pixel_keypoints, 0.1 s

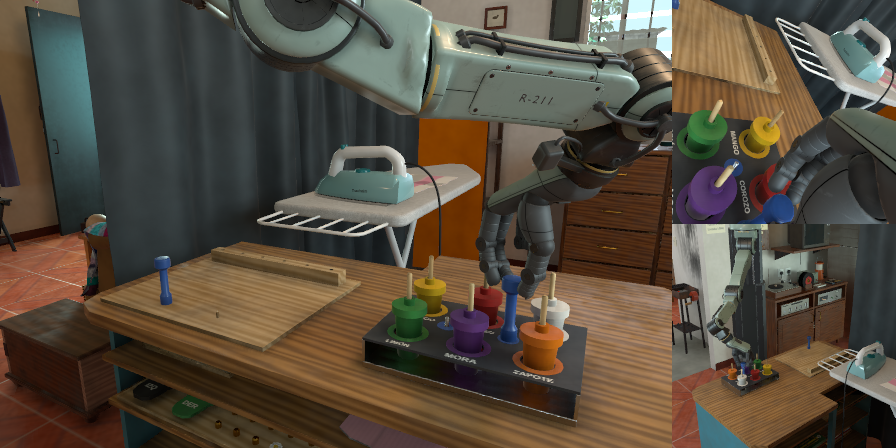R 233 71 611, -2 97 24, -34 -23 91, 28, tips 19 32 149, 31 79 150, 8 80 150, -14 48 79. Base. Camera 349, -1 -97 -23

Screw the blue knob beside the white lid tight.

R685446500686588504663572497t500502500i500499500m500499500r500500500 B500500500
